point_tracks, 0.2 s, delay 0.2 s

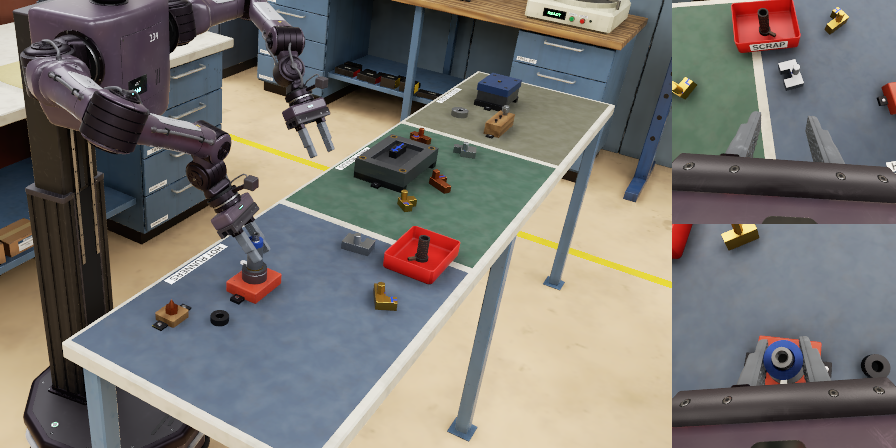R -165 60 1609, 51 82 24, -33 45 -83, 34. L -37 -184 1845, 38 92 4, -69 32 -65, 50. Base. Camera 964, 8 -86 -50
0: (228.3, 204.8, 1.581)
1: (263.9, 245.1, 1.632)
2: (253.5, 257.0, 1.587)
10: (301.5, 103.4, 1.839)
11: (310.0, 152.2, 1.822)
12: (330.0, 145.0, 1.867)
base: (0.000, 0.000, 0.000)

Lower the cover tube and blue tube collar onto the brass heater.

0: (228.1, 205.0, 1.581)
1: (265.6, 243.0, 1.641)
2: (251.0, 259.7, 1.578)
10: (301.5, 103.4, 1.839)
11: (309.9, 152.1, 1.822)
12: (329.9, 145.0, 1.868)
